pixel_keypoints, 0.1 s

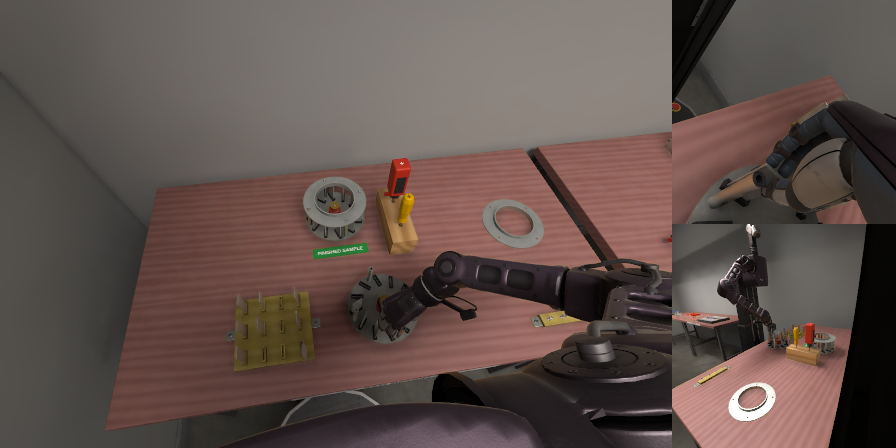R 130 228 697, -11 55 83, -87 35 -35, 9, tips 13 28 105, 20 50 106, 6 50 105, -9 35 54, -19 33 49. Base. Head -14 56. Camera 797, 0 -55 -83

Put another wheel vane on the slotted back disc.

R575617471565640477551651473t500500500i500500500m500500500r500499501l501500500 B500500500
